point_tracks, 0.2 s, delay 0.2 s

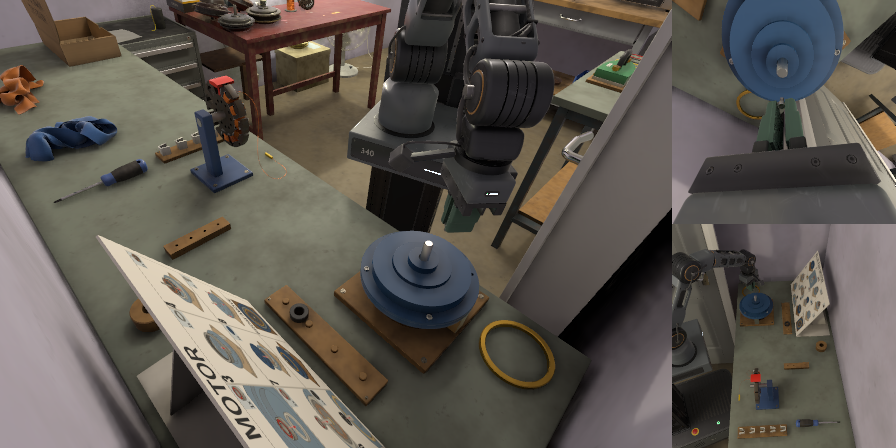R 177 -6 535, -6 73 68, -10 -68 72, 8. Base. Camera 547, 5 -73 -68
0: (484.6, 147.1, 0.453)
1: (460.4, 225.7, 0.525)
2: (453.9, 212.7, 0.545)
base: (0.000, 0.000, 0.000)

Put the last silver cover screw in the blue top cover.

0: (548.7, 170.8, 0.456)
1: (515.0, 243.8, 0.530)
2: (508.9, 234.0, 0.544)
